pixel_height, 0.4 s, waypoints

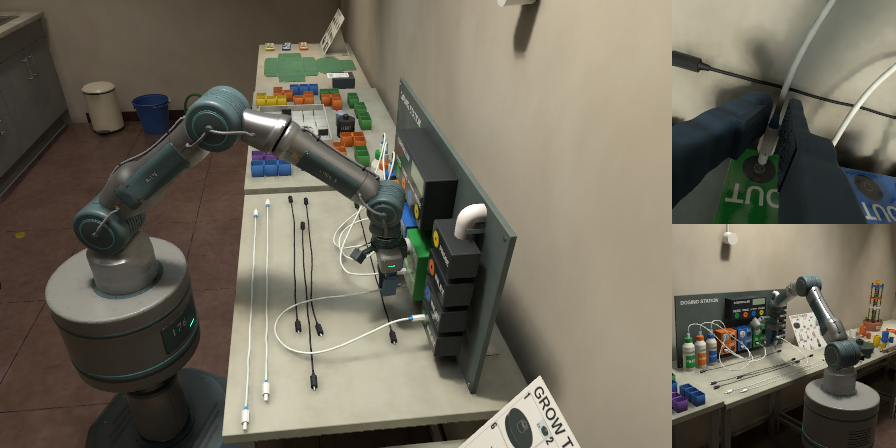R 125 774 882, 7 99 9, -13 -8 99, 11. Base. Camera 849, 0 56 83, 100 -1 0

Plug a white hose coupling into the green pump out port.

R394284075500501500489 B500500500
